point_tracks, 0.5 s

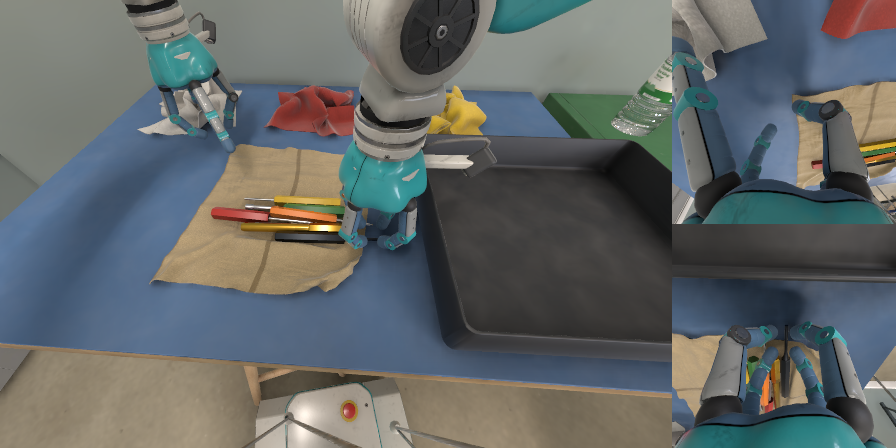R 45 8 319, 0 62 78, -73 54 -43, 24, tips 0 -19 123, 18 0 123, 0 18 123, -19 0 123. L -201 -161 422, 9 61 79, 83 -48 28, 28, tips 0 21 123, 96 0 109, 0 -21 123, -96 0 109. Base. Head -9 52. Camera 278, 0 -62 -79
0: (385.5, 146.8, 0.225)
1: (382.4, 219.8, 0.328)
2: (359.0, 239.0, 0.309)
3: (0.000, -0.019, 0.123)
4: (0.018, 0.000, 0.123)
5: (0.000, 0.018, 0.123)
6: (-0.019, 0.000, 0.123)
10: (169.6, 40.5, 0.328)
11: (227.2, 120.2, 0.429)
12: (198.9, 131.2, 0.415)
13: (0.000, 0.021, 0.123)
14: (0.096, 0.000, 0.109)
15: (0.000, -0.021, 0.123)
16: (-0.096, 0.000, 0.109)
base: (0.000, 0.000, 0.000)
head: (-0.150, 0.902)

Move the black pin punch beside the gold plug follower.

0: (383.1, 156.5, 0.231)
1: (381.1, 224.9, 0.334)
2: (357.4, 244.7, 0.315)
3: (0.000, -0.018, 0.123)
4: (0.019, 0.000, 0.123)
5: (0.000, 0.019, 0.123)
10: (169.6, 40.3, 0.328)
11: (227.0, 120.2, 0.429)
12: (199.0, 131.0, 0.415)
